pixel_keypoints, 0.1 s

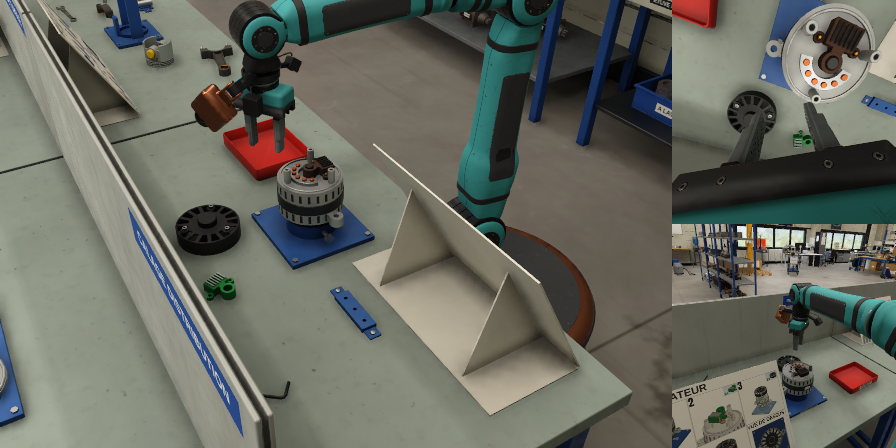R -134 -159 1318, 1 79 61, 89 27 -36, 48. Base. Camera 894, -1 -79 -61

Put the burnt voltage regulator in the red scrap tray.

R453288504443364508469381500 B500500500
